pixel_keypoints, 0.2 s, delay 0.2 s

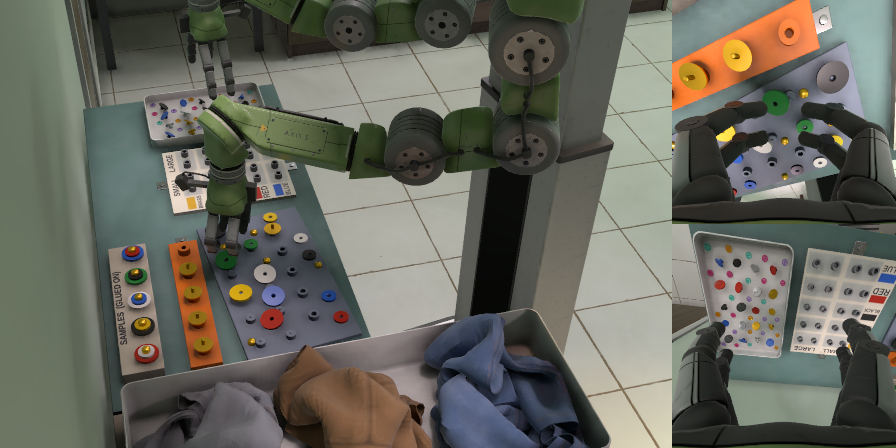R -252 -304 1918, 0 76 65, 38 60 -70, 126, tips 18 -74 147, 18 74 147, -18 74 147, -18 -74 147. L -189 30 1698, -5 76 65, 15 -64 76, 33, tips 18 24 131, 18 -24 131, -18 -25 130, -18 25 131. Base. Camera 1174, 0 -76 -65

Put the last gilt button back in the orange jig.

R370193500365248500386301500r500500500 L429421525434484525428514523t500500500i500501500m500500500r500500500 B500500500
